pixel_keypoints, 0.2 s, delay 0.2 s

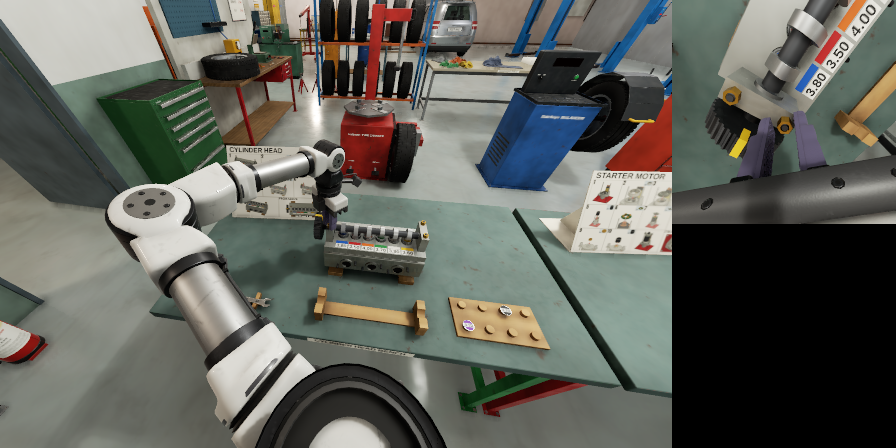R -20 -2 696, 0 72 69, 60 55 -58, 21. Base. Camera 1472, 0 -72 -69

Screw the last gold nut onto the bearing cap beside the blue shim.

R492450499491495491495500508 B500500500
